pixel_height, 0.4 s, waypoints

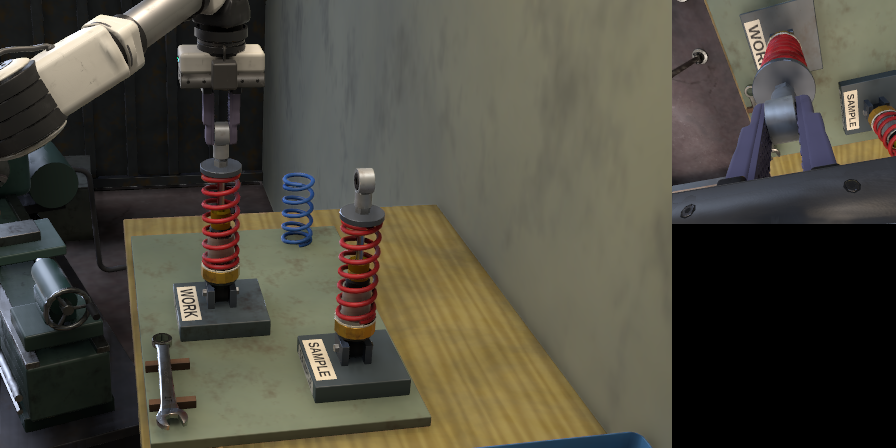R -133 492 1314, 0 100 -1, 98 0 22, 20. Base. Camera 798, 2 43 90, 100 -5 0

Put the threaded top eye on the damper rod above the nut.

R220134305500553500490 B500500500
